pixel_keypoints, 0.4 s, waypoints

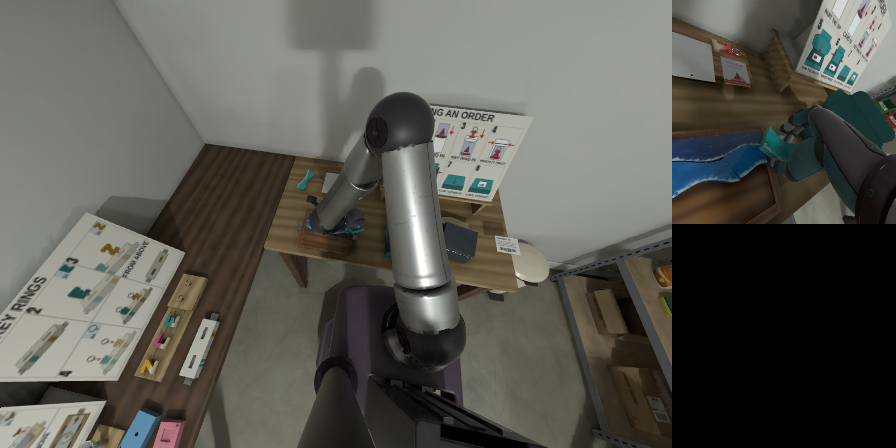R 54 1 851, 7 43 90, 77 -60 23, 30, tips 15 23 124, 24 67 126, 6 68 125, -10 40 58, -21 40 53. Base. Camera 1632, 0 -47 -88

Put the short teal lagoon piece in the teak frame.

R481486479482513483486501484t502518496i499491497m500492497r500502498l500502498
